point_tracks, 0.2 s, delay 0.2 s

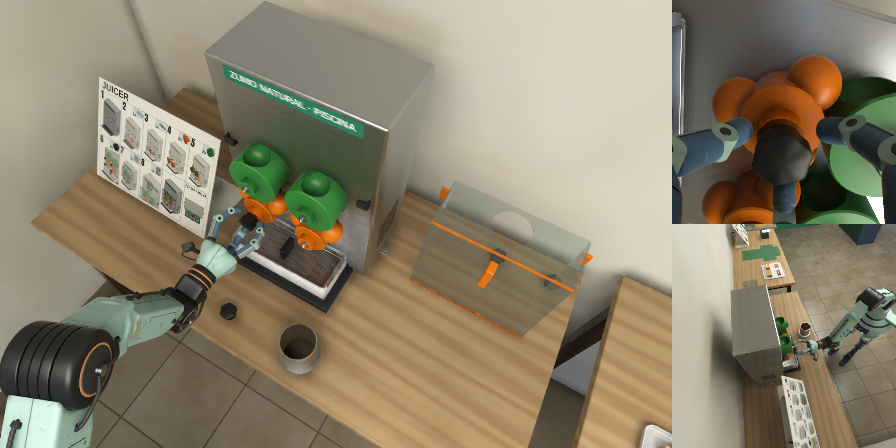R -207 -3 1055, 51 -72 47, 26 -40 -88, 52, tips 0 -34 147, 30 17 147, -29 17 147. Base. Camera 1095, 2 -53 -84
0: (213.3, 260.9, 0.998)
1: (244.9, 227.8, 1.087)
2: (247.5, 215.4, 1.023)
3: (0.000, -0.034, 0.147)
4: (0.030, 0.017, 0.147)
5: (-0.029, 0.017, 0.147)
base: (0.000, 0.000, 0.000)

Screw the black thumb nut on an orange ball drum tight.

0: (213.4, 260.9, 0.998)
1: (255.1, 232.5, 1.074)
2: (236.9, 210.8, 1.035)
3: (0.000, -0.035, 0.147)
4: (0.030, 0.017, 0.146)
